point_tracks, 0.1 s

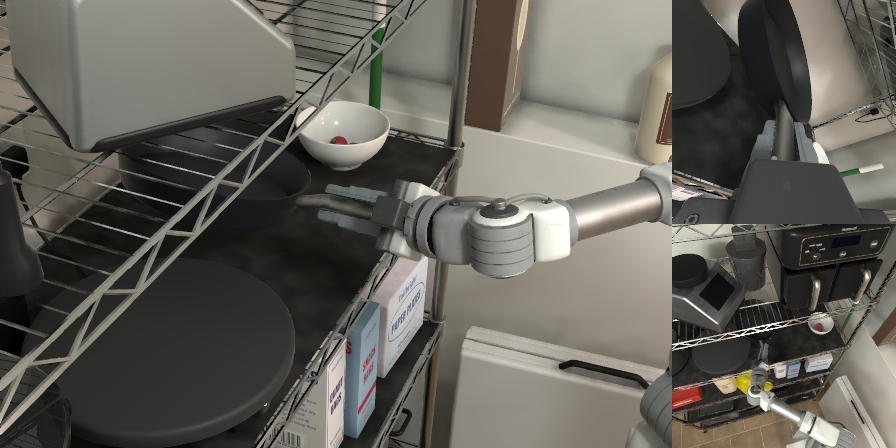R -3 -24 1171, -71 -17 68, 30 -95 8, 21. Camera 801, 2 -83 -56
0: (408.7, 219.9, 1.090)
1: (327.2, 219.3, 1.170)
2: (337.3, 187.1, 1.173)

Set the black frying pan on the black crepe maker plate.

0: (407.1, 240.8, 1.063)
1: (322.6, 230.5, 1.139)
2: (326.2, 213.2, 1.138)
